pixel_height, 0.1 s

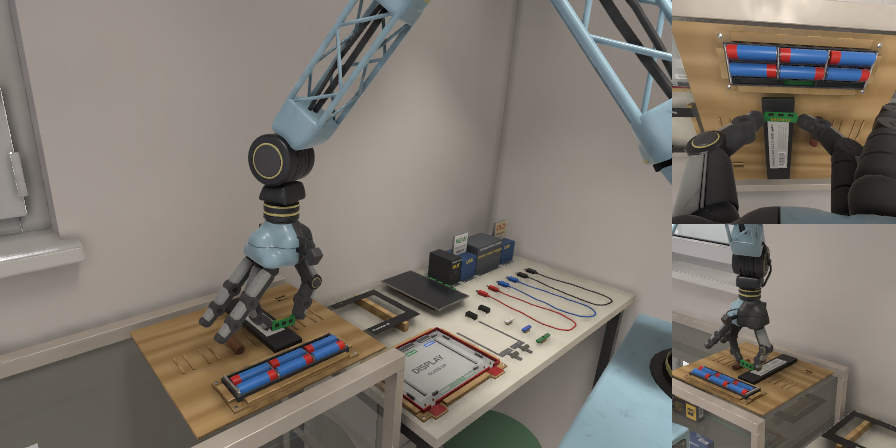R -94 398 703, -3 100 -3, -79 -4 -62, 44, tips 0 -39 177, 30 123 158, 0 28 178, -30 123 158. Camera 465, 0 31 95, 100 -1 0

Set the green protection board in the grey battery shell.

R279325067499499499486t500504500i500502498m500494499r500502498
